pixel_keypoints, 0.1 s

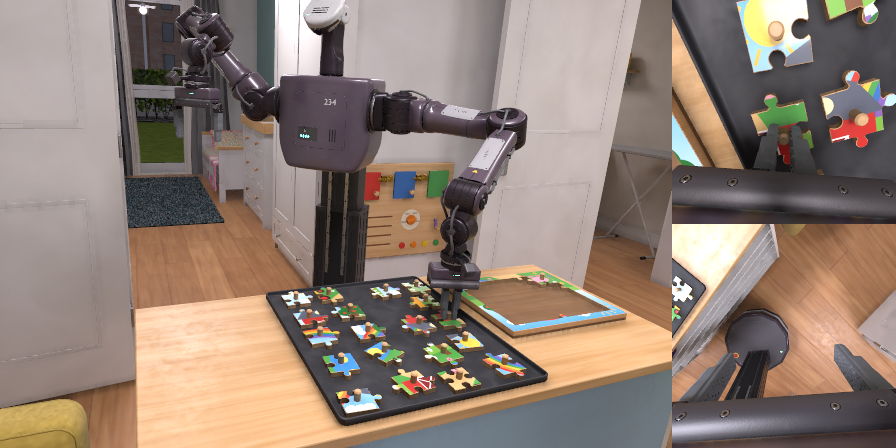R -366 -237 1323, -5 96 28, -93 -14 33, 110. L 264 210 1169, -5 96 28, -100 -4 -2, 11. Base. Camera 547, 5 -96 -28

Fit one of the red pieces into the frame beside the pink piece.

R361297500383369500342363500 L617559499606630499615630499
